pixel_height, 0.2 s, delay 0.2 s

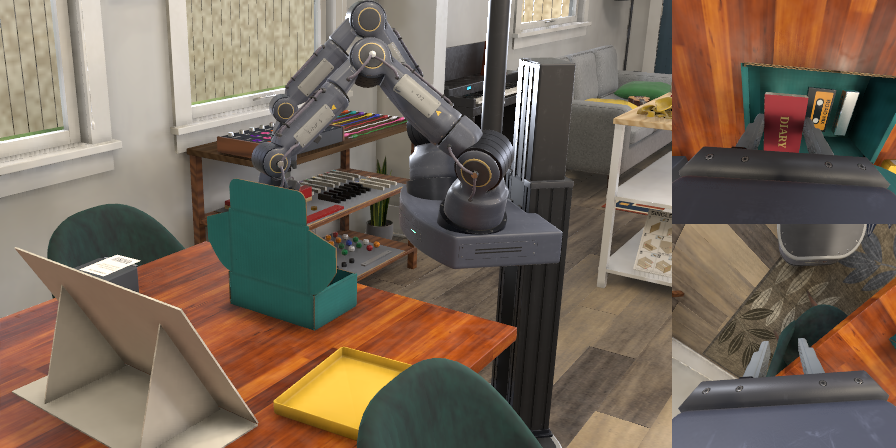R -136 588 2065, 0 100 0, 23 0 -97, 40. L -139 631 1678, 0 100 0, 81 0 -58, 54. Base. Camera 734, 0 31 95, 100 0 0

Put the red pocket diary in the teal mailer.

R284190146500500500500 L273265079500500500494 B500500500
